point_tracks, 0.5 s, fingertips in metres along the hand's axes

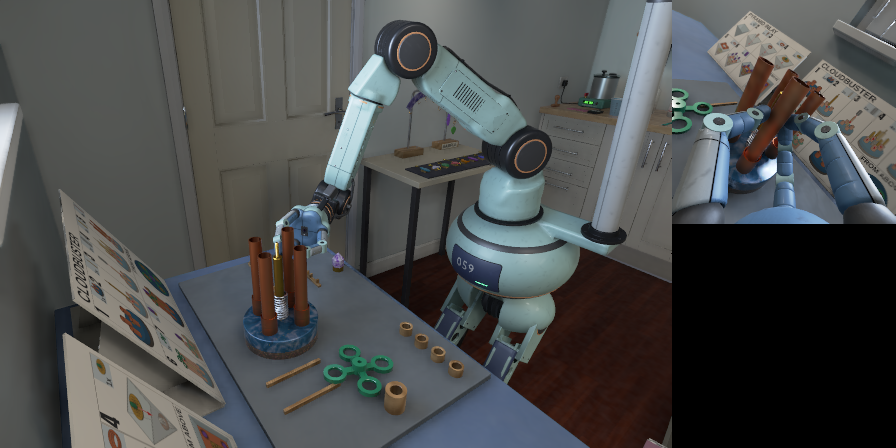R -90 50 721, -32 42 -85, -95 -16 28, 11, tips 0 -25 147, 3 6 146, -7 6 144. Base. Camera 509, 1 -90 -43
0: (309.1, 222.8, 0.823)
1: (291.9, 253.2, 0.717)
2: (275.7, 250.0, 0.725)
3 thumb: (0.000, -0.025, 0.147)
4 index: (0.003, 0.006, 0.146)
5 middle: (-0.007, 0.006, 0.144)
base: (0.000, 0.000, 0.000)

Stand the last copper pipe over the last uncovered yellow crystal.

0: (309.2, 228.0, 0.828)
1: (289.2, 258.4, 0.723)
2: (278.9, 256.3, 0.729)
3 thumb: (0.000, -0.006, 0.138)
4 index: (-0.016, -0.009, 0.130)
5 middle: (0.009, -0.005, 0.133)
